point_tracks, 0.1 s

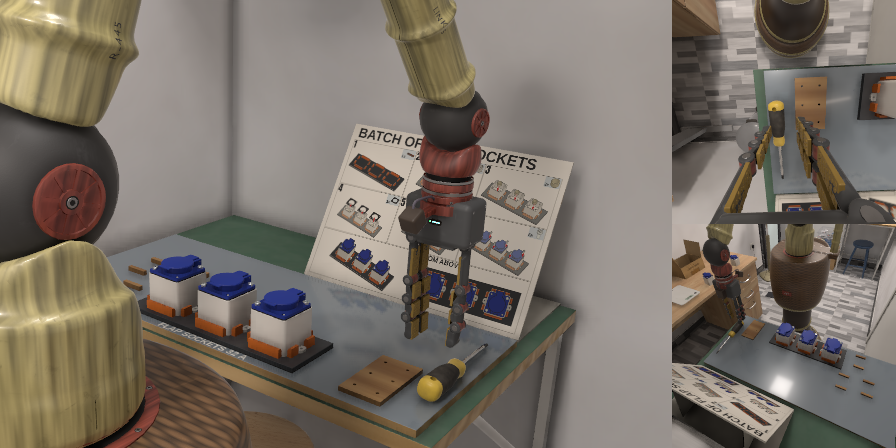R 131 134 1061, -4 95 31, -82 -21 53, 41. Camera 559, 5 -95 -31
0: (441.8, 238.6, 1.023)
1: (454.6, 330.6, 1.045)
2: (414.0, 317.7, 1.077)

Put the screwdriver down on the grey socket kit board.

0: (420.4, 214.3, 1.008)
1: (443.8, 311.3, 1.022)
2: (383.8, 292.9, 1.070)
